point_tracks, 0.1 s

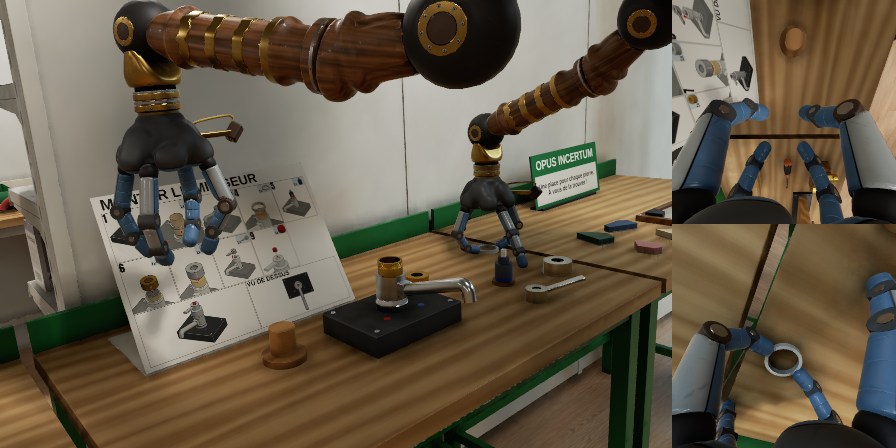R 360 64 1395, 7 97 24, -94 15 -29, 45, tips 0 -33 163, 135 0 166, 0 32 163, -135 0 166. L -221 27 820, 7 97 24, 99 -4 -13, 65, tips 0 43 179, 43 0 178, 0 -42 179, -43 0 179. Base. Camera 427, -7 -97 -24
0: (486.0, 200.4, 1.366)
1: (498.5, 247.6, 1.404)
2: (474.5, 252.0, 1.385)
3: (0.000, -0.033, 0.163)
4: (0.135, 0.000, 0.166)
5: (0.000, 0.032, 0.163)
6: (-0.135, 0.000, 0.166)
10: (164.4, 157.0, 0.791)
11: (206.2, 241.3, 0.814)
12: (147.8, 243.7, 0.825)
13: (0.000, 0.043, 0.179)
14: (0.043, 0.000, 0.178)
15: (0.000, -0.042, 0.179)
16: (-0.043, 0.000, 0.179)
base: (0.000, 0.000, 0.000)

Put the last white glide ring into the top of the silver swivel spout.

0: (483.3, 190.7, 1.353)
1: (493.2, 239.1, 1.390)
2: (474.6, 242.4, 1.375)
3: (0.000, -0.029, 0.160)
4: (0.127, 0.000, 0.171)
5: (0.000, 0.025, 0.159)
6: (-0.127, 0.000, 0.171)
10: (164.4, 157.0, 0.791)
11: (206.1, 241.3, 0.814)
12: (147.9, 243.7, 0.825)
15: (0.000, -0.043, 0.179)
